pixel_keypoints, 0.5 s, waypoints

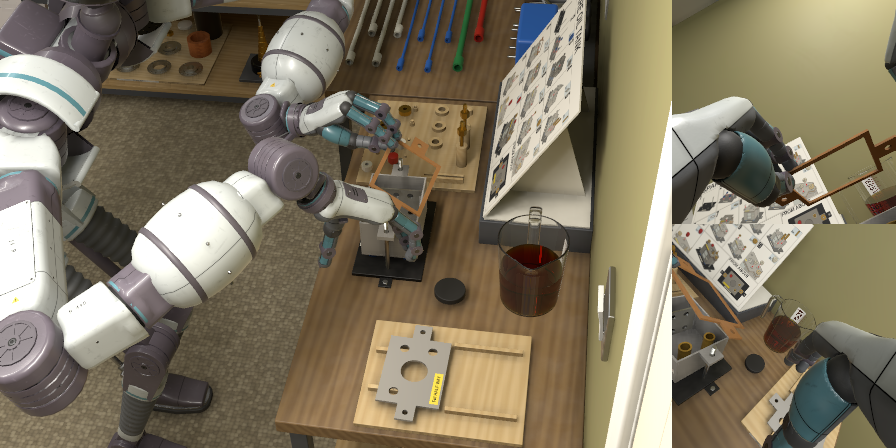R 51 45 1671, 7 72 69, 99 -15 5, 118, tips 21 -12 152, 30 127 154, 6 127 154. L 94 -151 1850, 89 45 1, -31 61 73, 0, tips 21 -49 152, 33 -66 154, 9 -67 154. Base. Camera 2238, -7 -71 -70

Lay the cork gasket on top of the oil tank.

R526460500t500500501i500501500m500500500 L477363518538394512540382513t502484494i498509497m499507497 B500500500
